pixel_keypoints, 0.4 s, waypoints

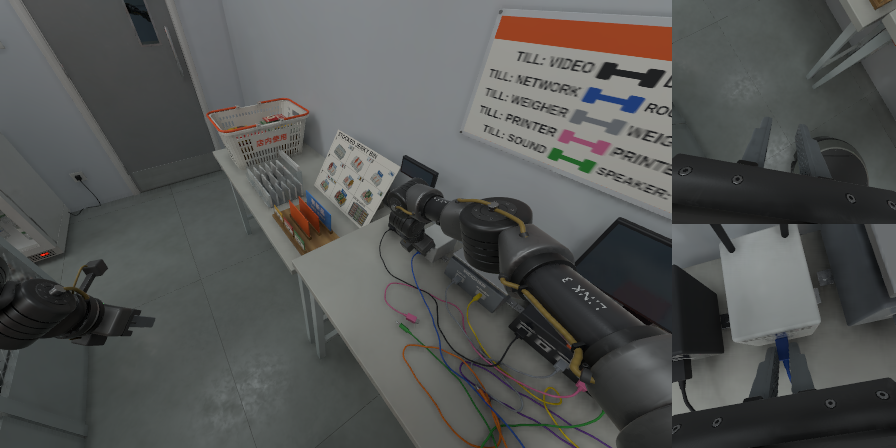R 277 83 853, 42 45 79, 55 56 -62, 14. L -424 209 561, 7 39 92, 99 12 -12, 30. Base. Head 0 42. Camera 681, 0 -74 -67

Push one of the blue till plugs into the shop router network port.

R576513500578529504588543496 L252637500
